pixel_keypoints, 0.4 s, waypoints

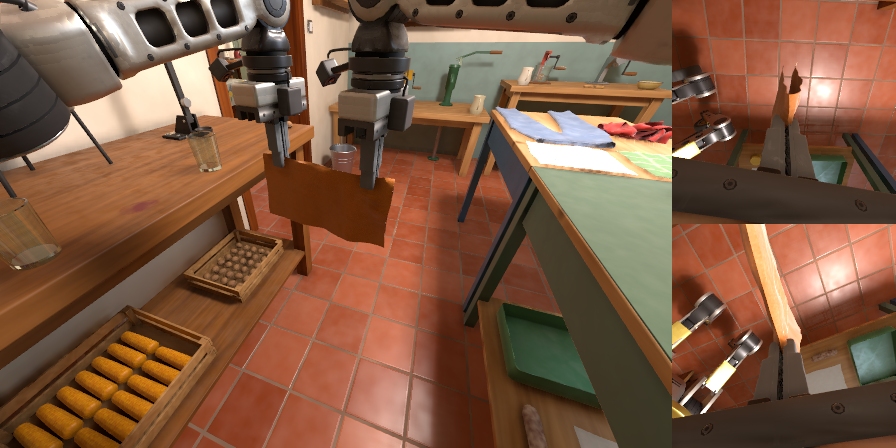R 50 -67 371, 0 82 58, 50 -50 71, 2. L -97 -116 440, 0 82 58, 51 -50 70, 2. Base. Head 3 36. Camera 1114, 0 -81 -58

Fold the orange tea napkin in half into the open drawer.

R541296500530435504535429496 L435284501447398496441403505 B460498564 E500500
